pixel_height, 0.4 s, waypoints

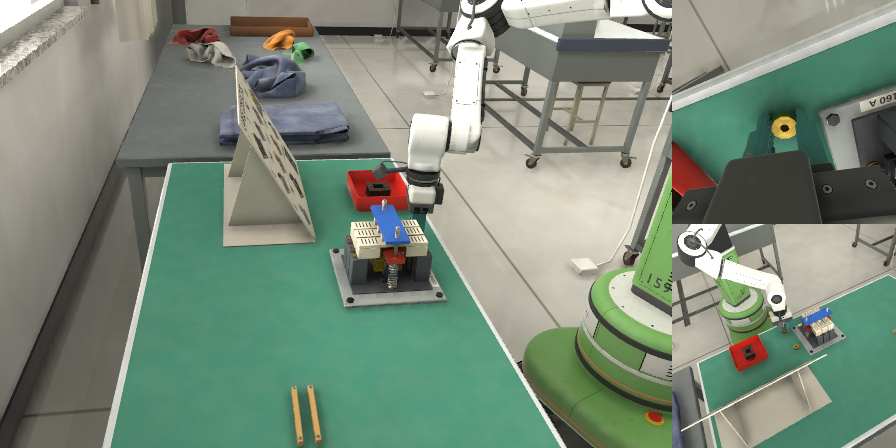R 196 623 1079, 0 100 0, -4 0 -100, 26. Base. Camera 639, 2 49 87, 100 -4 0

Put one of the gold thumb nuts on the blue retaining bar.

R419185136500490499474 B500500500
